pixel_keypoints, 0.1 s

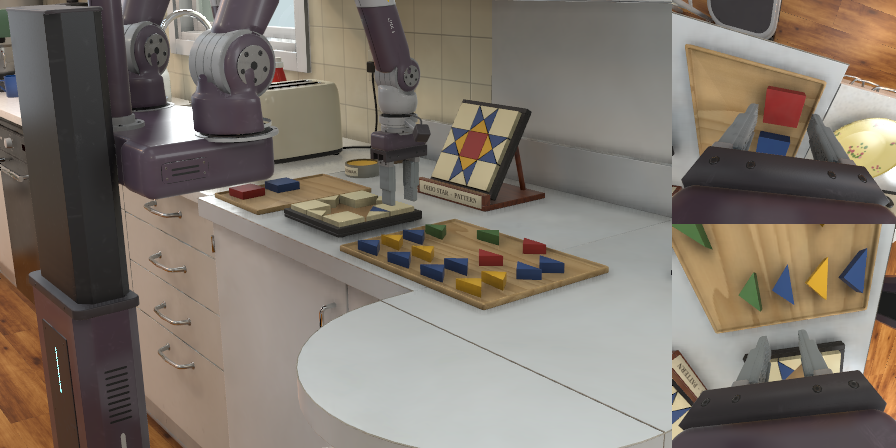R 118 -52 1723, 4 96 27, -82 18 -54, 40. L -199 -114 2050, 4 96 27, -60 -19 77, 70. Base. Camera 499, -4 -96 -27

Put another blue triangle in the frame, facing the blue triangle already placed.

R573369479587463479561471479 L405341500 B500500500
